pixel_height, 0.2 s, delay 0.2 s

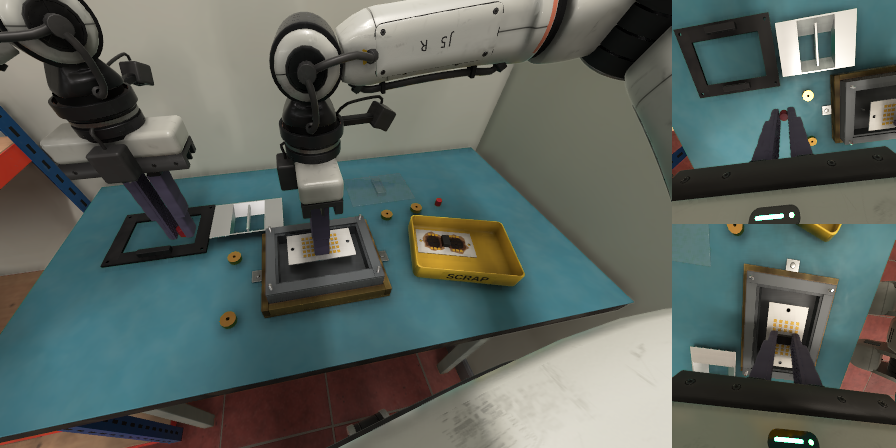R -26 326 268, 0 100 0, 19 0 -98, 23. L -245 297 269, 0 100 0, 98 0 18, 13. Base. Camera 406, 0 73 68, 100 0 0

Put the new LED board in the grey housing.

R320247058500500500489 L179227108500500500487
